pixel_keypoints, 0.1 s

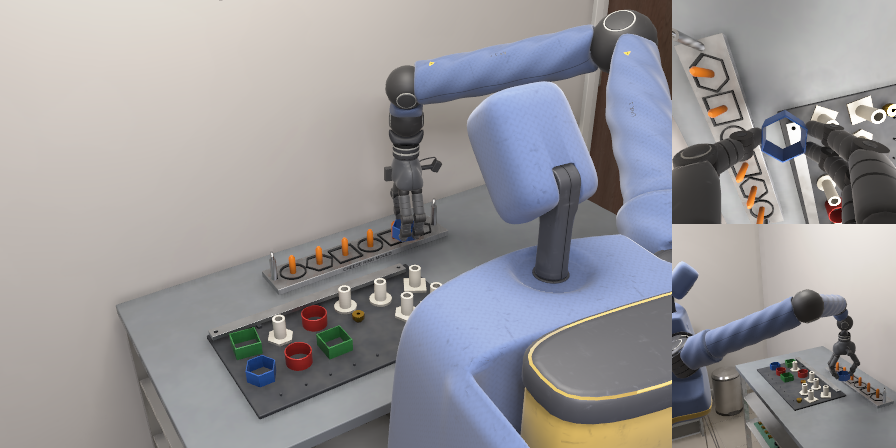R 163 1 1764, 3 88 48, 20 47 -86, 51, tips 0 -37 176, 15 36 178, -15 37 178. Base. Camera 1822, -6 -86 -50

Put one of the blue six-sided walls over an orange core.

R572413525567472521577488529t500509498i500492498m500494498
